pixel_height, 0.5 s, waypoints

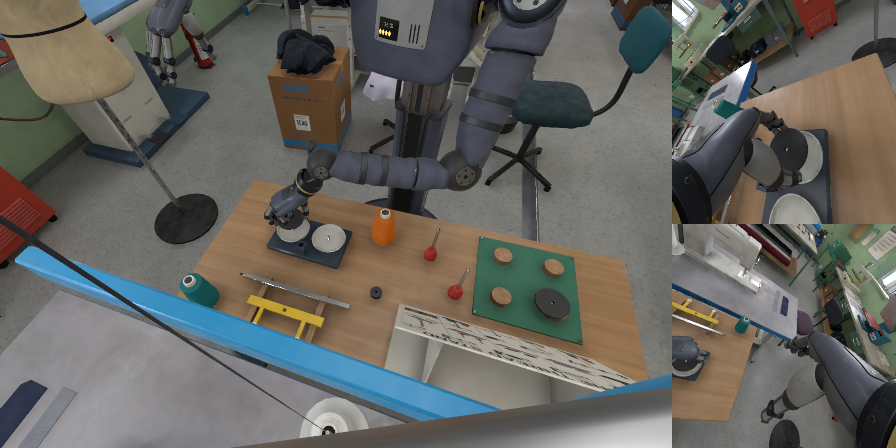R -326 314 660, 0 100 0, -55 0 -84, 96, tips 15 -12 123, 21 106 124, 4 106 125, -13 107 122, -28 104 102. L -171 682 532, -2 100 0, 99 2 15, 66, tips 15 -6 124, 24 -88 125, 6 -88 125, -10 -42 56, -22 -42 51. Base. Camera 758, -5 80 59, 100 6 0

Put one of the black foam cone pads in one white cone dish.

R191066444 L289217074499499501486t501484500i499508500m500507499r499500500l501501501 B500500500
